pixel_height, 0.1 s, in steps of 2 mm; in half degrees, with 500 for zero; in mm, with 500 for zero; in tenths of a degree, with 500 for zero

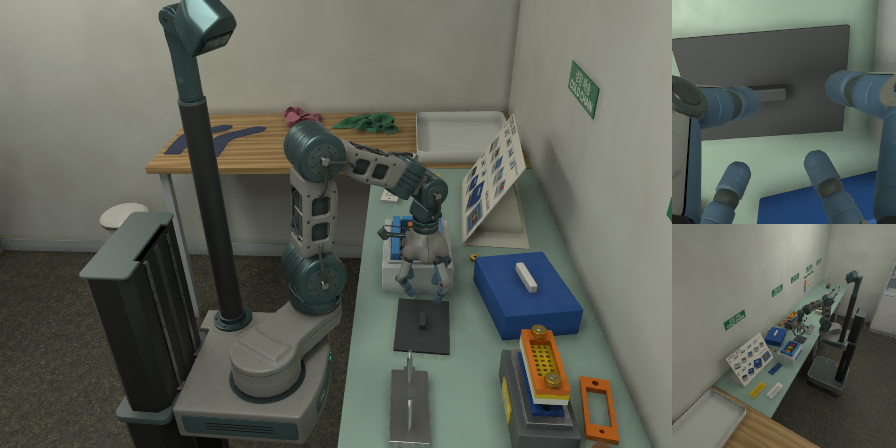R 168 825 1071, 1 100 1, 85 -1 52, 54, tips 0 -37 158, 53 0 158, 0 36 158, -53 0 158. Base. Camera 1789, -3 52 86, 100 5 0

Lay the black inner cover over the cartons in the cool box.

R423297469499492500499i488500500m500501500r512500500 B500500500
